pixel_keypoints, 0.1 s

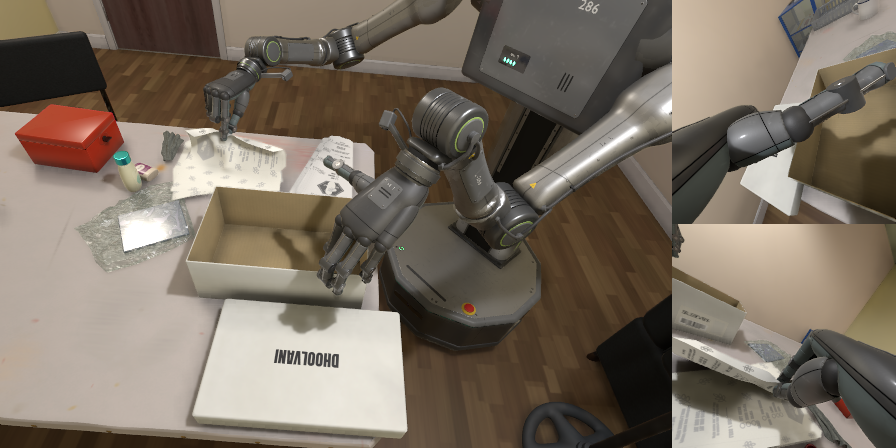R -278 -226 953, -24 92 31, -45 17 -88, 0, tips 19 47 149, 20 62 150, 8 54 74, -12 51 66, -26 50 60. L 37 49 623, -7 67 74, 78 -43 46, 82, tips 146 -24 50, 25 -124 148, 5 -124 149, -15 -125 145, -32 -83 130. Camera 1367, 7 -67 -74

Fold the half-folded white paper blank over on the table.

R395293471391365492385367493t500515495i502486495m500499501r500500501l500500500 L531465500545521502496566498t500500500l502500500
